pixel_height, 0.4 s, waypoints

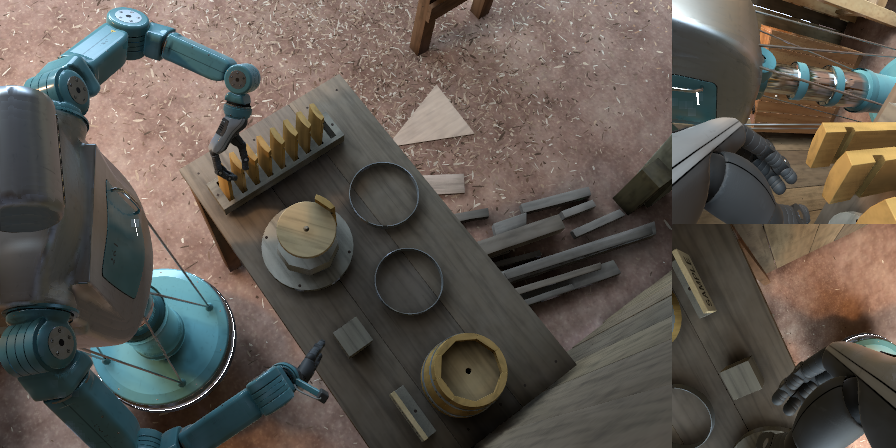R -13 1452 257, 49 42 76, -23 91 -35, 29, tips 15 24 124, 21 69 125, 4 69 125. L -209 1498 699, 34 81 -48, 77 5 63, 22, tips 15 -28 124, 21 -65 125, 4 -65 125. Base. Camera 1683, 2 94 35, 100 -2 0

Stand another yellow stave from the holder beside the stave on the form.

R317350230500500500501t500500501i500500500m500500500 L219166165500508503499t500500500i500499500m500501500
